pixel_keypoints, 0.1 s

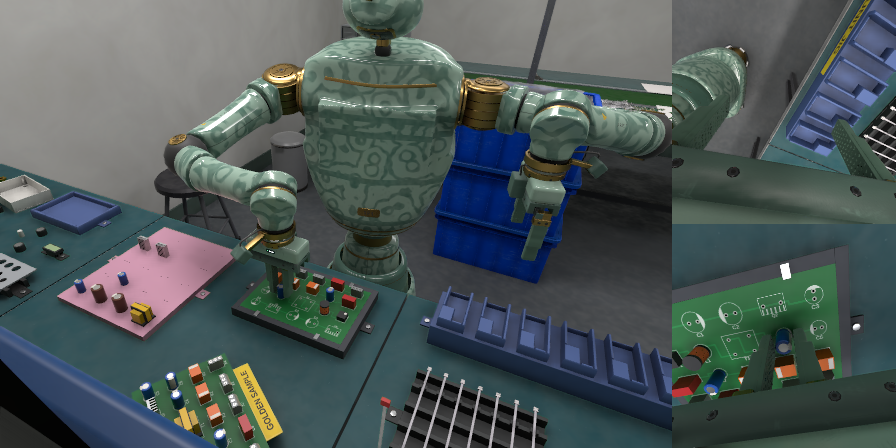R -110 128 805, -2 84 54, -90 -25 36, 22. L 340 17 730, -2 84 55, -21 53 -82, 110. Base. Camera 574, 2 -84 -54

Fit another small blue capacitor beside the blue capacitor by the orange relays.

R441514494 L704424500 B500500500
